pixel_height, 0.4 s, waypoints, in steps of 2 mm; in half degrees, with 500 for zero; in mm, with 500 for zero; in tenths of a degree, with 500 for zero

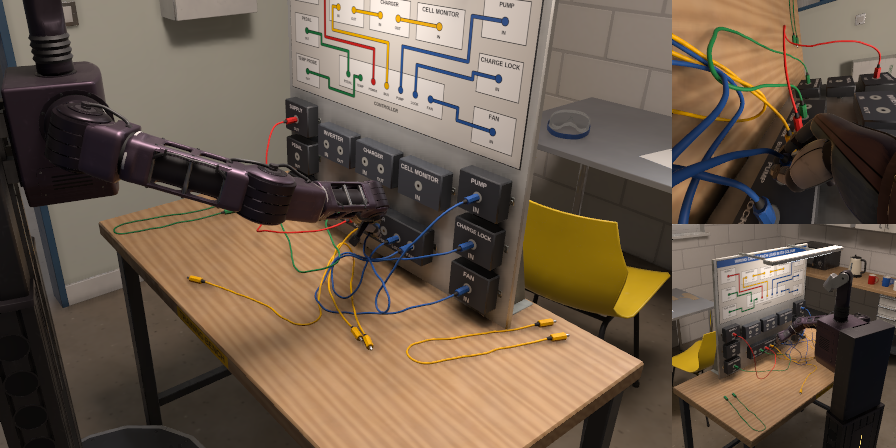R 89 668 1283, 50 78 37, -59 0 80, 0, tips 13 33 104, 15 45 104, 5 38 53, -8 35 48, -18 34 43. Base. Camera 1568, 0 45 89, 100 0 0

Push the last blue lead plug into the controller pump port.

R369234450500500500512t500490501i498511501m500499508r500500503l500499504 B500500500
